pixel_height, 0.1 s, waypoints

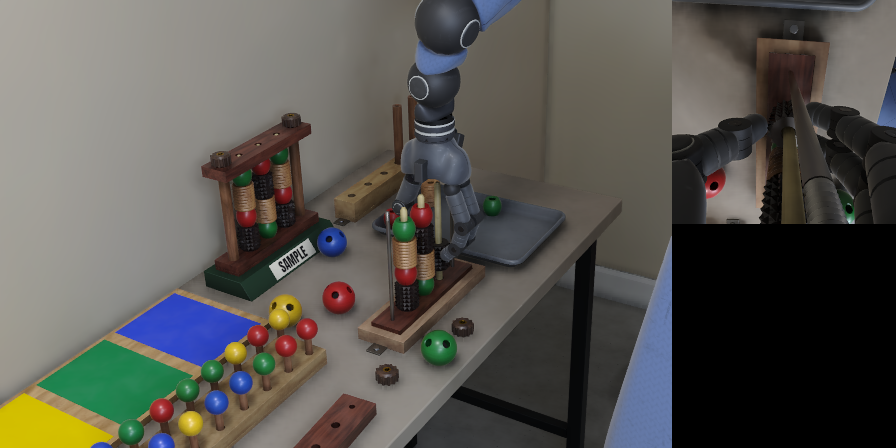R 108 748 1365, -1 100 0, 82 0 -58, 30, tips 0 -26 177, 15 26 179, -15 27 178. Base. Camera 840, -3 46 89, 100 7 0

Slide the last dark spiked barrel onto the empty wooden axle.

R435231107500501500508t500495500i500504500m500503500 B499501500
